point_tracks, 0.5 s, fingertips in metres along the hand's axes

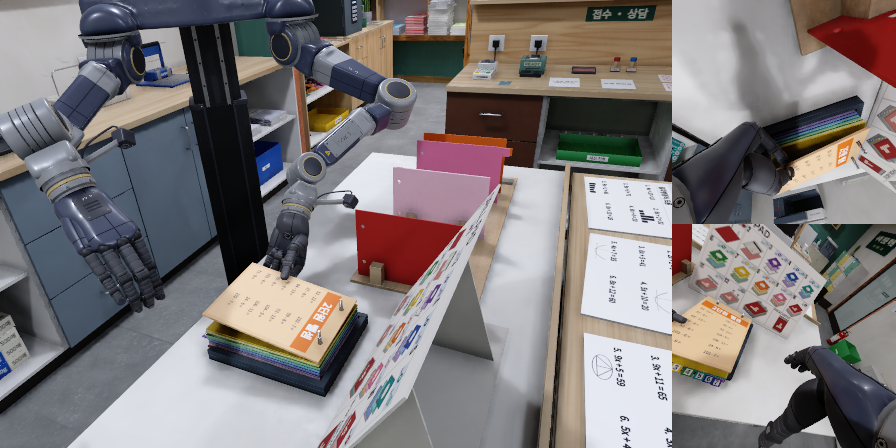R -289 79 669, 6 87 49, 77 27 -58, 96, tips 15 -12 123, 21 106 124, 4 106 125, -13 107 122, -28 104 102. L -92 97 844, -16 50 -85, 11 -85 -52, 0, tips 16 -39 124, 17 -52 125, 7 -45 62, -10 -43 55, -22 -42 51. Base. Camera 562, -6 -87 -48
0: (105.8, 203.4, 0.610)
1: (111.2, 265.6, 0.702)
2: (153.5, 293.2, 0.635)
3 thumb: (0.015, -0.012, 0.123)
4 index: (0.021, 0.106, 0.124)
5 middle: (0.004, 0.106, 0.125)
6 ring: (-0.013, 0.107, 0.122)
7 little: (-0.028, 0.104, 0.102)
10: (298.9, 241.2, 0.946)
11: (284.0, 272.5, 0.839)
12: (283.4, 281.3, 0.850)
13 thumb: (0.016, -0.039, 0.124)
14 index: (0.017, -0.052, 0.125)
15 middle: (0.007, -0.045, 0.062)
16 ring: (-0.010, -0.043, 0.055)
17 little: (-0.022, -0.042, 0.051)
base: (0.000, 0.000, 0.000)

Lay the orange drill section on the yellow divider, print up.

0: (106.1, 203.1, 0.610)
1: (111.3, 265.3, 0.703)
2: (153.6, 293.0, 0.635)
10: (299.0, 242.5, 0.948)
11: (284.4, 274.4, 0.841)
12: (283.7, 283.1, 0.852)
13 thumb: (0.022, -0.068, 0.109)
14 index: (0.023, -0.024, 0.110)
16 ring: (-0.011, -0.044, 0.055)
17 little: (-0.021, -0.041, 0.051)
